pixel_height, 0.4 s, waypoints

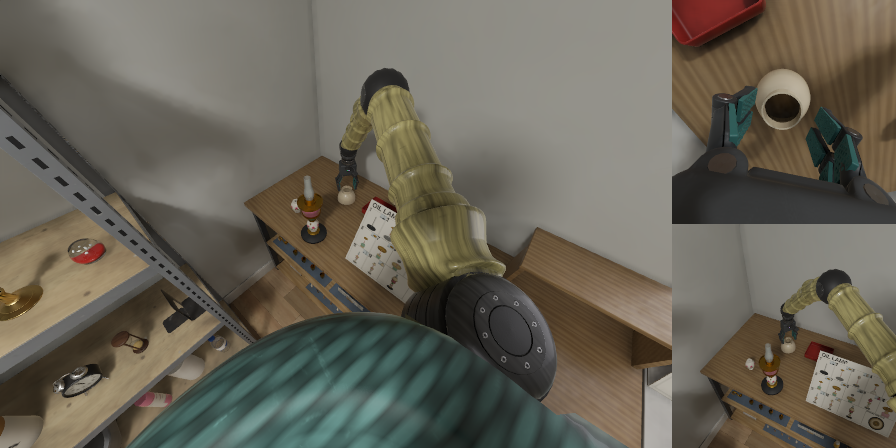R 57 784 930, 0 100 1, -99 0 -16, 76. Base. Head -39 50. Camera 880, 0 76 64, 100 0 0

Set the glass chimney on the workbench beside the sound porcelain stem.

R341169230499500500472 B500500500 E500500
